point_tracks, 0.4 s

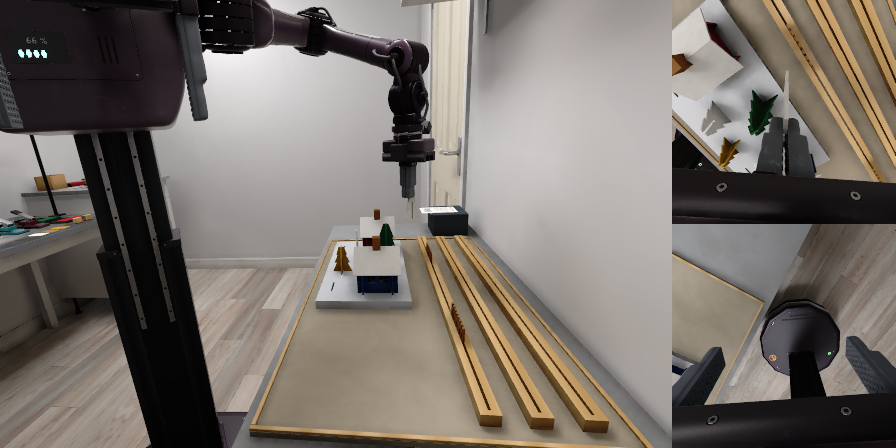R -167 -87 239, 6 96 27, -89 18 -41, 110. L 169 -74 754, 7 96 28, 69 15 -71, 2. Base. Camera 349, -7 -96 -27
0: (61.7, -92.3, 0.206)
1: (202.9, 104.1, 0.265)
2: (-7.1, 109.1, 0.212)
10: (406.7, 138.7, 0.720)
11: (411.2, 191.9, 0.746)
12: (403.1, 191.1, 0.761)
base: (0.000, 0.000, 0.000)

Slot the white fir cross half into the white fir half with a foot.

0: (61.6, -90.6, 0.206)
1: (202.7, 105.0, 0.266)
2: (-6.8, 110.3, 0.212)
10: (374.7, 135.3, 0.737)
11: (378.4, 187.7, 0.761)
12: (374.9, 186.5, 0.779)
